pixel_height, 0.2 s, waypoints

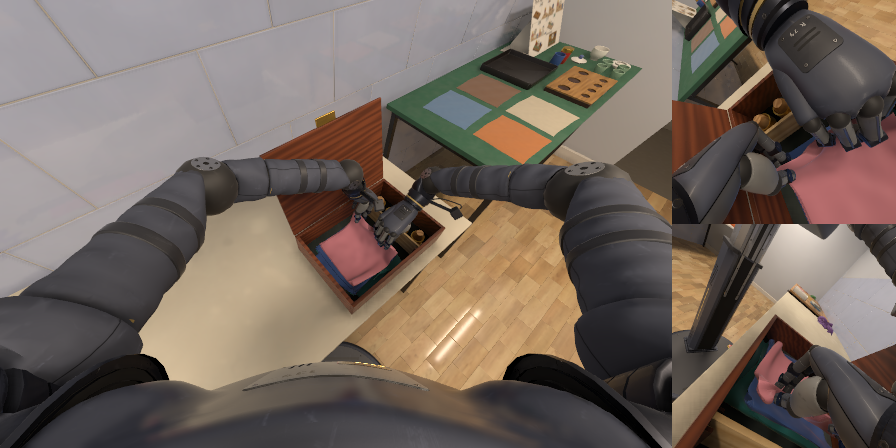R 155 636 337, -19 97 -16, -75 -25 -61, 1, tips 14 38 125, 20 54 126, 4 53 126, -13 52 122, -28 53 110. L 78 637 432, -20 96 -17, -75 -26 -61, 1, tips 15 -36 125, 22 -51 126, 4 -53 126, -12 -52 122, -28 -53 110. Base. Head 0 57. Camera 709, 0 84 54, 100 0 0

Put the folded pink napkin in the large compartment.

R387243073500500500501t502501499i501502499m500502499r500504499l500504500 L359217073500500500502t500497499i499493500m500497500r500496500l500496500 B500500500
